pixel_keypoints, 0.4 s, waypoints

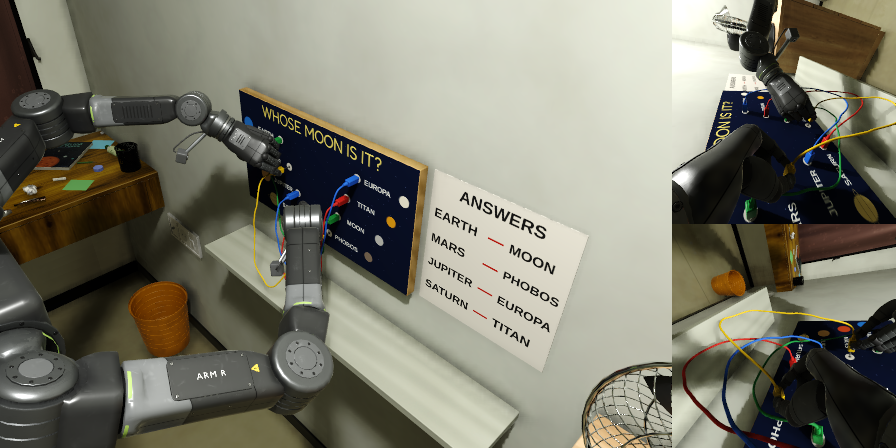R -46 32 1188, 49 32 81, -70 -40 59, 2, tips 15 35 124, 17 58 125, 7 45 63, -10 43 56, -22 42 51. L -142 -125 1202, 51 34 79, -67 -42 61, 2, tips 15 -34 124, 17 -57 125, 6 -45 63, -10 -43 56, -22 -42 51. Base. Camera 1695, 0 -82 -57

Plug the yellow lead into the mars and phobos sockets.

R453491506485518507481515504t502510497i501490497m500499499r500500500l500500500 L408381505439415503444417506t501489497i501511496m500500500r500500500l500500500 B500500500
